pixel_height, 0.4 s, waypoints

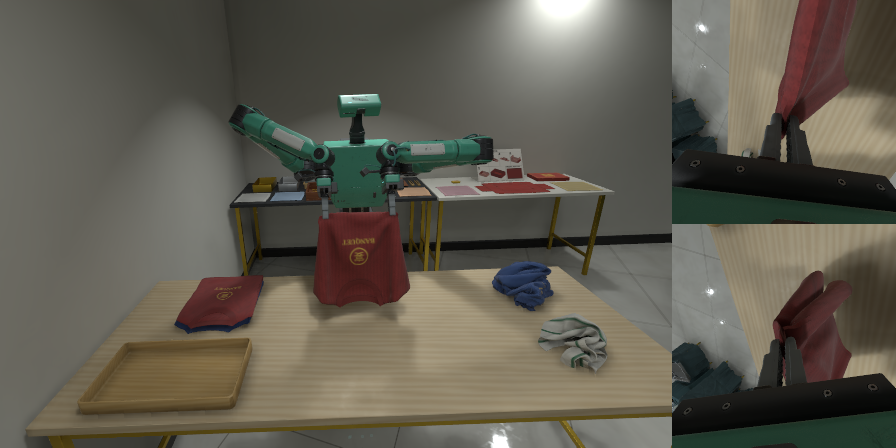R -49 399 1162, 1 90 -43, -1 43 90, 5. L 180 397 1171, 2 90 -43, -2 43 90, 7. Base. Camera 797, -1 35 94, 100 3 0

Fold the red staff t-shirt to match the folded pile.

R327218398500500500495 L395214400500500500498 B472493501
